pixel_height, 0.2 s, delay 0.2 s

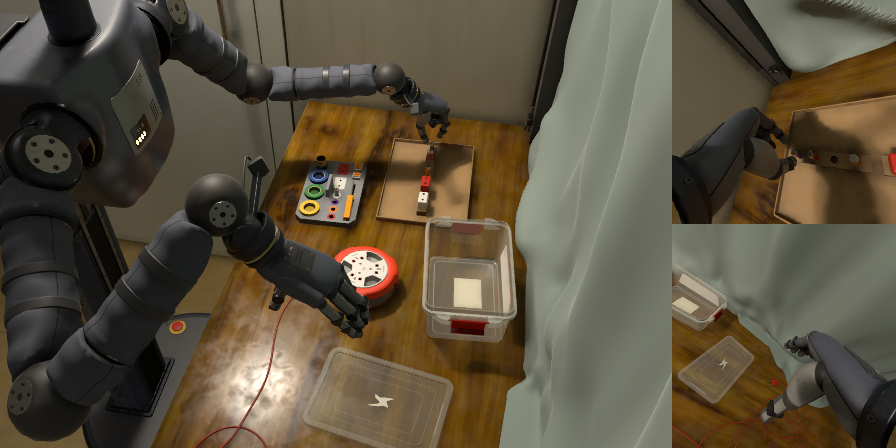R -52 740 561, 0 100 0, 98 0 -19, 96, tips 15 -12 123, 21 106 124, 4 106 125, -13 107 122, -28 104 102. L 202 1062 1329, 6 100 2, -93 6 -35, 11, tips 15 -28 125, 15 -65 125, 7 -43 74, -10 -40 66, -21 -39 60. Base. Camera 1123, -3 72 70, 100 4 0

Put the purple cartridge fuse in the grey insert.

R316308383 L432139049500500500500t500500500i500500500m500500500r500500500l500501500 B500500500
